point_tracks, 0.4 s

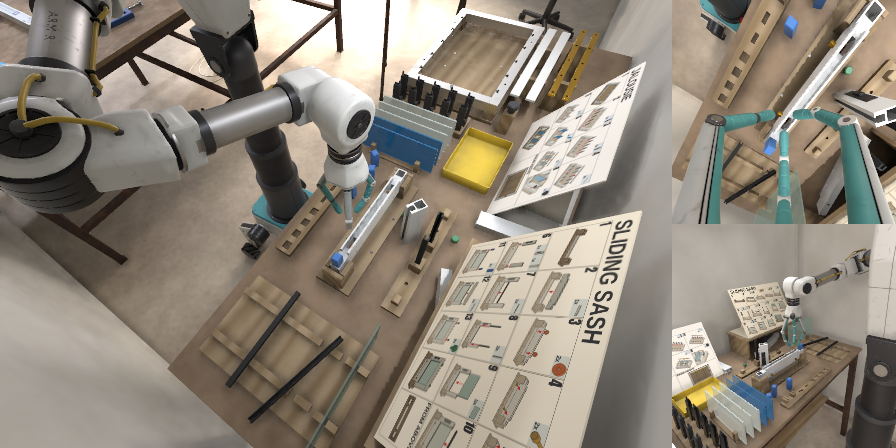R 28 -23 740, 6 50 86, 88 38 -28, 32, tips 0 -22 199, 19 11 199, -19 11 199. Base. Camera 1590, -7 -50 -86
0: (345.7, 180.8, 0.637)
1: (337.4, 208.7, 0.748)
2: (357.4, 217.2, 0.733)
3: (0.000, -0.022, 0.199)
4: (0.019, 0.011, 0.199)
5: (-0.019, 0.011, 0.199)
base: (0.000, 0.000, 0.000)

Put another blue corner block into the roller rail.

0: (361.4, 139.0, 0.690)
1: (350.9, 172.3, 0.799)
2: (371.3, 176.8, 0.788)
4: (0.020, 0.011, 0.199)
